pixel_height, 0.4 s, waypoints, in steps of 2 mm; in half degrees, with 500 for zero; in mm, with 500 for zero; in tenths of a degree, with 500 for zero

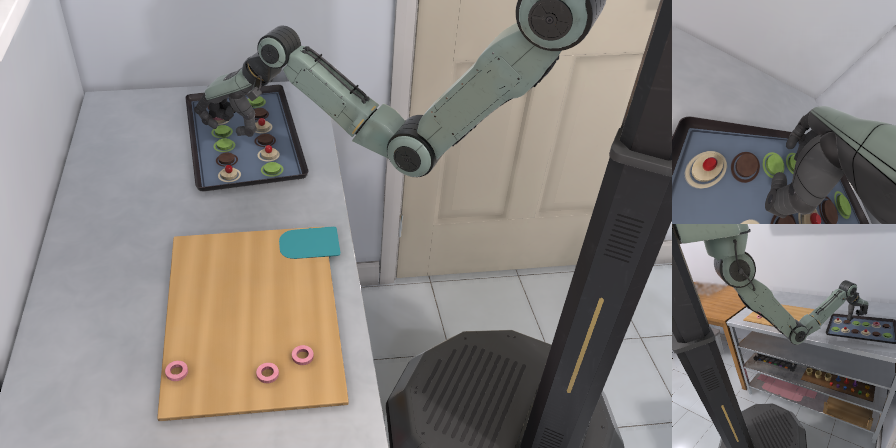R -241 946 1373, -3 100 2, -93 -3 37, 28, tips 22 24 129, 22 89 130, 8 52 89, -13 48 80. Base. Camera 1796, 0 67 75, 100 0 0

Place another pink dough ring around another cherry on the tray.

R241171424500495499501t500500500i500500500m500500500r500500499 B500500500
